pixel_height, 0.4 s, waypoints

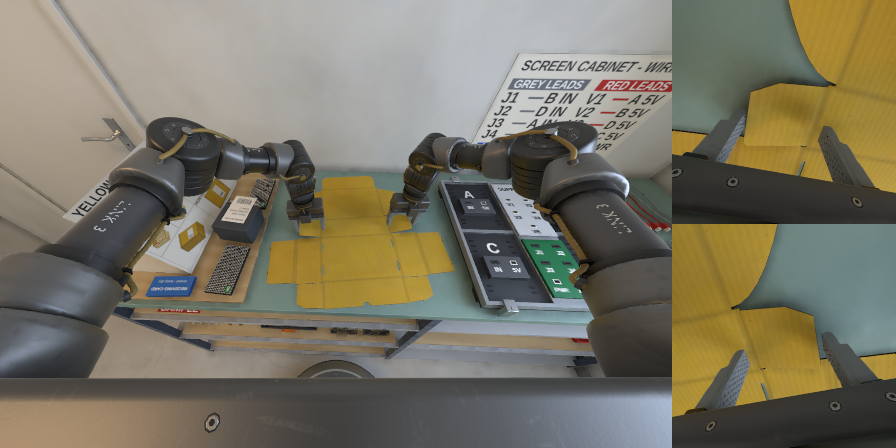R 231 620 495, -5 100 0, 100 5 7, 80. L -91 623 473, 5 100 0, 100 -5 7, 80. Base. Head 0 52. Camera 649, 0 79 62, 100 0 0

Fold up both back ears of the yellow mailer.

R398221028 L311226025 B500500500
